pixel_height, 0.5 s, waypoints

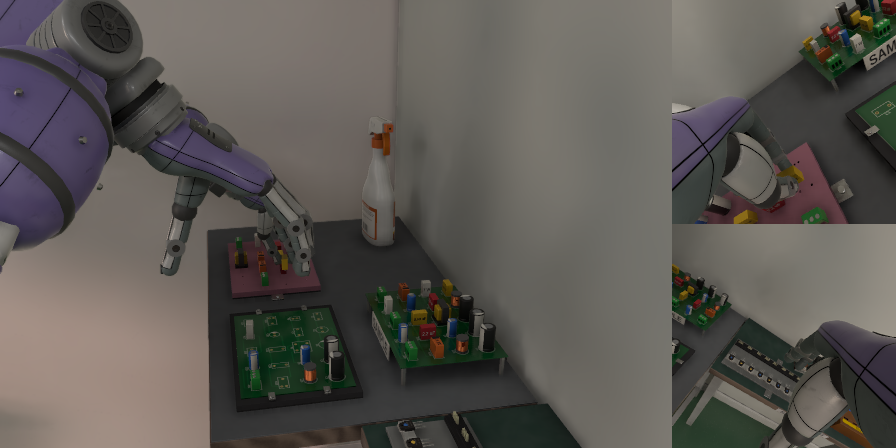R -95 261 576, 0 100 0, 99 0 15, 96, tips 15 -12 123, 21 106 124, 4 106 125, -13 107 122. L -92 485 1078, 3 100 1, -98 3 -18, 0, tips 15 -37 124, 16 -56 125, 6 -44 69, -10 -40 61. Base. Camera 546, 0 37 93, 100 1 0

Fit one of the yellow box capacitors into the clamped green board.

R234258285 L297255087500500500501t501484494i503515494m500500496r500499497 B500500500
